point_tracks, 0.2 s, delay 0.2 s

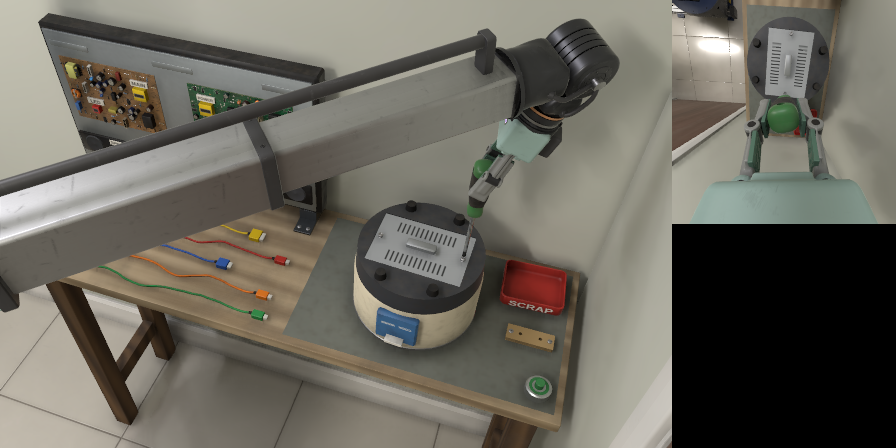R 210 -63 963, -34 58 74, 24 -71 66, 32. Base. Camera 986, 0 -68 -73
0: (527.5, 121.2, 0.874)
1: (479.8, 191.4, 0.946)
2: (483.2, 167.2, 0.980)
base: (0.000, 0.000, 0.000)

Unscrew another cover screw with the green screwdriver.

0: (508.3, 134.8, 0.850)
1: (473.1, 179.6, 0.957)
2: (485.7, 176.5, 0.961)
